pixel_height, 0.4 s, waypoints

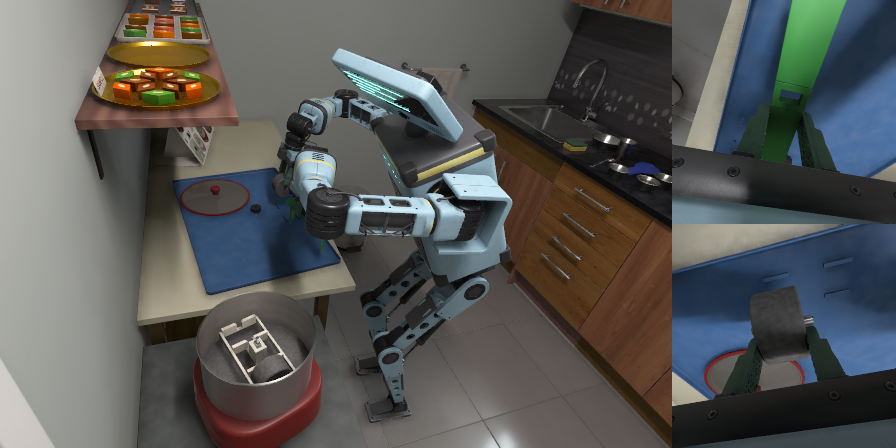R -119 746 1317, -23 97 -12, 45 0 -90, 46. L -32 737 1103, -11 98 14, -79 0 -61, 31. Base. Camera 870, 6 58 81, 99 -10 0

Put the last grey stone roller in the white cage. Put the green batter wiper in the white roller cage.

R280164195500503500488 L303194206500492499492 B500500500
